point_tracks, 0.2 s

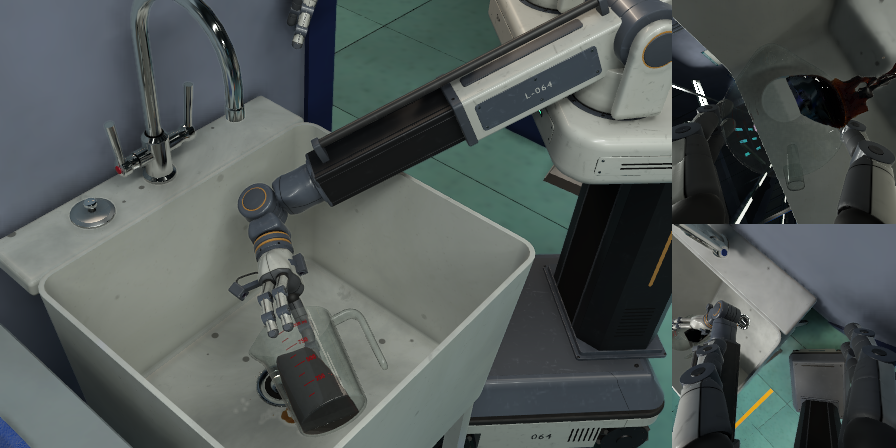R -63 -329 1369, -32 86 41, -4 -44 90, 126, tips 0 -75 146, 12 74 147, -12 74 147. L -56 168 1174, 25 79 -56, 36 46 81, 111, tips 0 66 146, 12 -62 147, -12 -62 147. Camera 1140, 4 -74 -67
0: (319.7, -42.2, 1.320)
1: (297.5, 38.4, 1.304)
2: (297.7, 18.8, 1.435)
3: (0.000, -0.075, 0.146)
4: (0.012, 0.074, 0.147)
5: (-0.012, 0.074, 0.147)
10: (278.5, 271.0, 1.241)
11: (313.5, 354.1, 1.227)
12: (277.5, 322.8, 1.120)
13: (0.000, 0.066, 0.146)
14: (0.012, -0.062, 0.147)
15: (-0.012, -0.062, 0.147)

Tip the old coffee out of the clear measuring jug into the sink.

0: (320.0, -42.2, 1.320)
1: (297.7, 38.3, 1.304)
2: (297.9, 18.7, 1.435)
10: (280.5, 262.3, 1.233)
11: (313.6, 343.5, 1.199)
12: (277.7, 308.0, 1.112)
13: (0.000, 0.042, 0.150)
14: (0.012, -0.039, 0.149)
15: (-0.012, -0.037, 0.148)
